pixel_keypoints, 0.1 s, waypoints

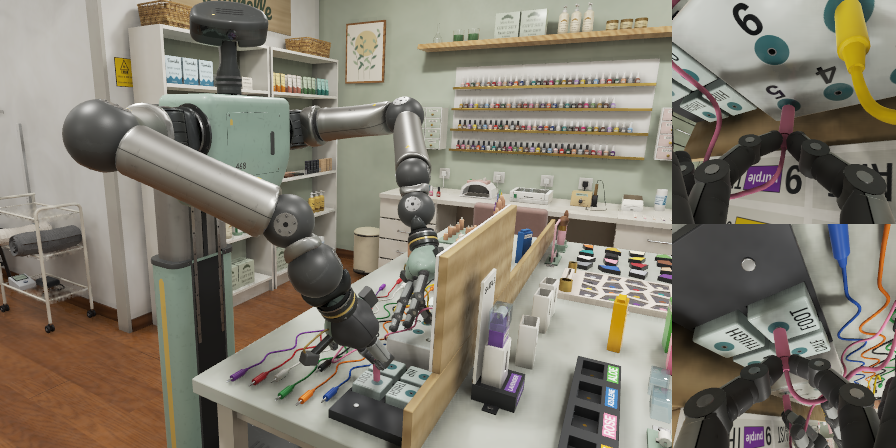R 67 229 783, 41 71 57, -62 -25 75, 0, tips 0 -9 144, 23 91 139, 0 9 146, -23 91 139. L 199 184 878, 14 92 -38, 93 1 36, 1, tips 0 11 144, 23 -90 139, 0 -8 146, -23 -85 142. Base. Camera 1323, 1 -97 -23

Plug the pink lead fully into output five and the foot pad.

R508656503540720505534713500t500516492i500496503m500473485r500499501 L590567505606656506600657508t500485492i500506504m500526486r500497498 B500500500
